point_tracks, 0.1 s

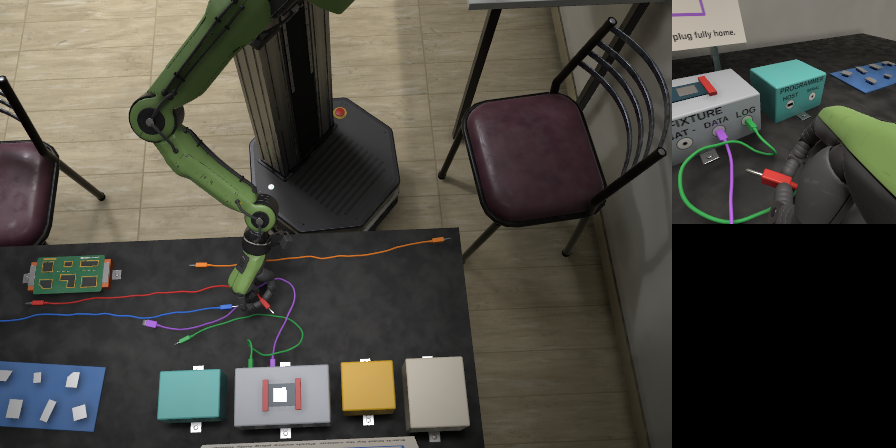R -162 177 1449, 33 67 66, -77 60 -23, 1, tips 18 35 106, 19 56 108, 6 46 62, -10 44 55. Base. Camera 1471, -2 -37 -93
0: (239.4, 268.7, 1.370)
1: (266.2, 299.5, 1.452)
2: (258.7, 305.4, 1.447)
3: (0.018, 0.035, 0.106)
4: (0.019, 0.056, 0.108)
5: (0.006, 0.046, 0.062)
6: (-0.010, 0.044, 0.055)
base: (0.000, 0.000, 0.000)

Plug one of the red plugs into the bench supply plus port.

0: (245.7, 257.2, 1.357)
1: (269.1, 293.4, 1.433)
2: (261.1, 298.0, 1.429)
3: (0.020, 0.049, 0.099)
4: (0.022, 0.042, 0.099)
5: (0.007, 0.045, 0.062)
